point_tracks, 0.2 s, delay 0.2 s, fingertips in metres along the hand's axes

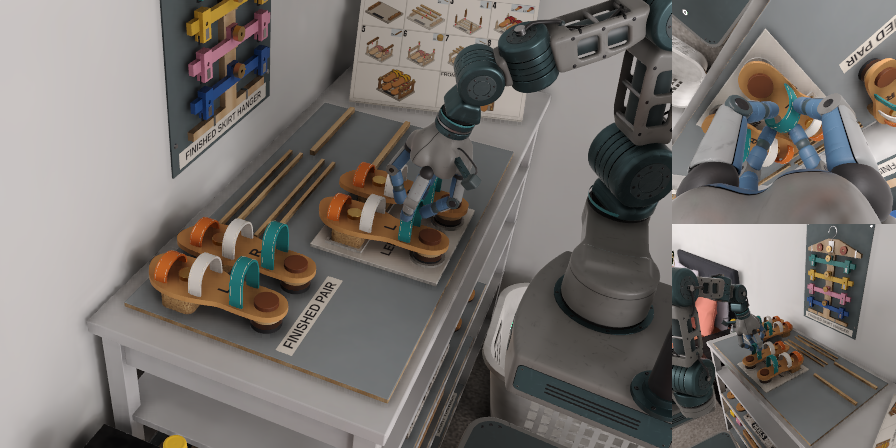R 133 -37 1345, -30 70 65, -86 -49 13, 26, tips 0 -22 157, 30 0 160, 0 23 158, -29 0 161. Base. Camera 876, 6 -81 -59
0: (441.0, 146.9, 1.267)
1: (425.6, 207.8, 1.342)
2: (401.7, 194.5, 1.348)
3 thumb: (0.000, -0.022, 0.157)
4 index: (0.030, 0.000, 0.160)
5 middle: (0.000, 0.023, 0.158)
6 ring: (-0.029, 0.000, 0.161)
base: (0.000, 0.000, 0.000)

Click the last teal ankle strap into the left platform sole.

0: (441.0, 147.1, 1.268)
1: (427.7, 209.2, 1.342)
2: (399.7, 193.7, 1.349)
3 thumb: (0.000, -0.026, 0.157)
4 index: (0.037, 0.000, 0.159)
5 middle: (0.000, 0.027, 0.157)
6 ring: (-0.037, 0.000, 0.159)
